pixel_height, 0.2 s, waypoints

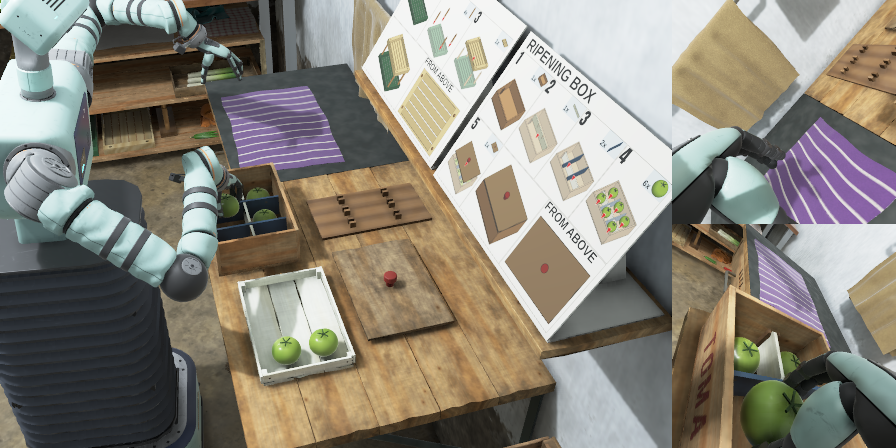R -262 1054 1370, -1 100 0, 41 1 91, 50, tips 11 8 104, 18 71 106, 3 70 105. L -301 891 1705, 1 100 -1, -97 0 -24, 81, tips 12 8 104, 18 -87 105, 3 -87 106. Base. Camera 1149, 0 63 78, 100 0 0

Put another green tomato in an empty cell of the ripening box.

R229223039499501500486t500510499i500493499m500496499 L221077257i500500500m500500500 B500500499
